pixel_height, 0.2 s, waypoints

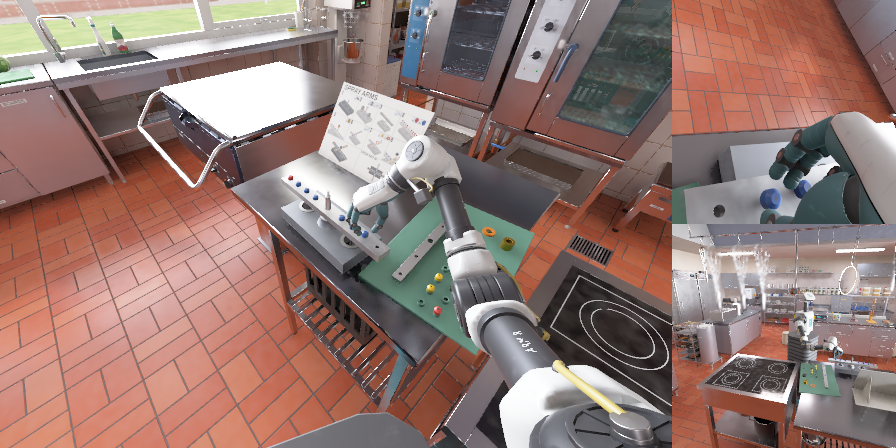R 77 493 496, -1 100 0, -100 -1 -2, 24, tips 15 28 124, 23 66 125, 6 67 125, -10 40 66, -22 39 59. Base. Head -17 44. Camera 622, 0 69 72, 100 0 0

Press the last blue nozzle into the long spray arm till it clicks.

R365229123496500505501t500500500i500500500m500500500r500500500l500500500 B500500500 E500500
